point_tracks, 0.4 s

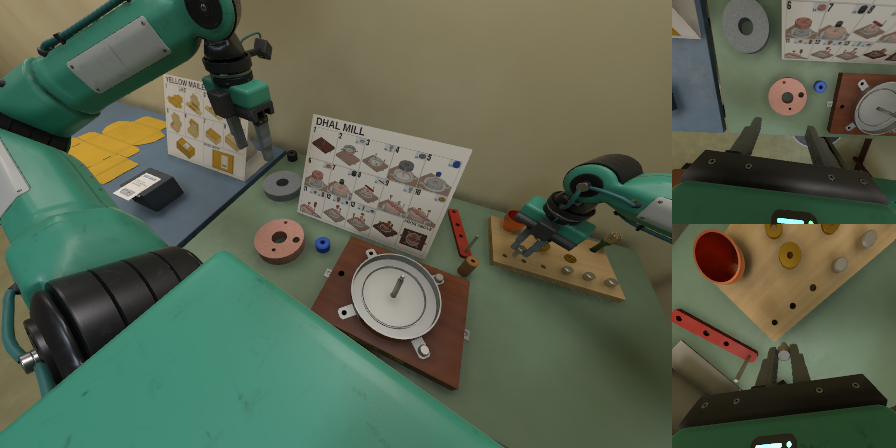R 449 57 539, 1 64 77, 59 61 -52, 18. L -165 -154 452, 0 65 76, 83 43 -36, 65. Base. Camera 548, 0 -64 -76
0: (559.7, 213.2, 0.447)
1: (513.7, 241.6, 0.549)
2: (530.1, 252.3, 0.529)
10: (232.6, 78.9, 0.360)
11: (268.6, 153.2, 0.437)
12: (239.0, 140.4, 0.467)
base: (0.000, 0.000, 0.000)

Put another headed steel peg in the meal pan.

0: (516.7, 205.7, 0.440)
1: (480.9, 239.2, 0.536)
2: (490.1, 243.3, 0.528)
10: (232.4, 78.9, 0.360)
11: (268.4, 153.1, 0.436)
12: (238.9, 140.4, 0.467)
